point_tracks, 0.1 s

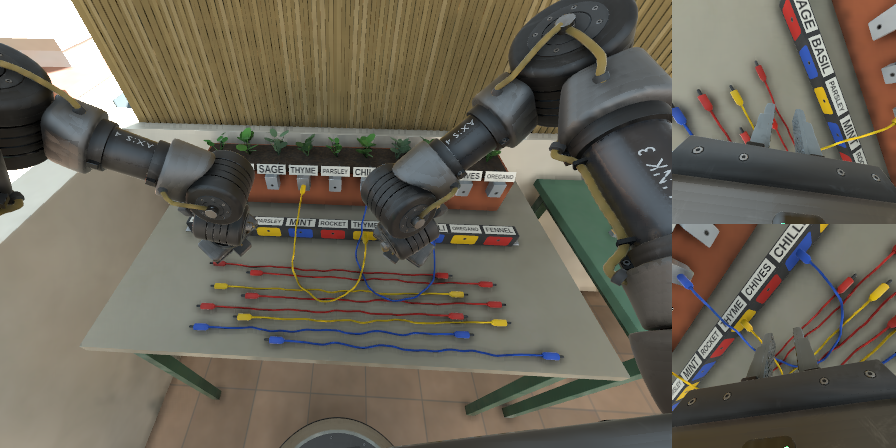R 146 54 642, 16 21 96, 79 56 -25, 25. L -238 46 648, -26 24 94, 64 -68 35, 25. Base. Camera 649, 0 -67 -75
0: (402.3, 238.1, 0.526)
1: (390.2, 240.6, 0.647)
2: (406.8, 252.0, 0.636)
10: (227.6, 231.7, 0.536)
11: (240.5, 236.0, 0.656)
12: (225.5, 249.6, 0.640)
base: (0.000, 0.000, 0.000)

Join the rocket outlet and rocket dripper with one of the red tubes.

0: (415.8, 237.2, 0.529)
1: (407.7, 241.8, 0.649)
2: (423.1, 254.9, 0.632)
10: (240.0, 231.2, 0.546)
11: (245.6, 237.5, 0.663)
12: (232.1, 251.9, 0.644)
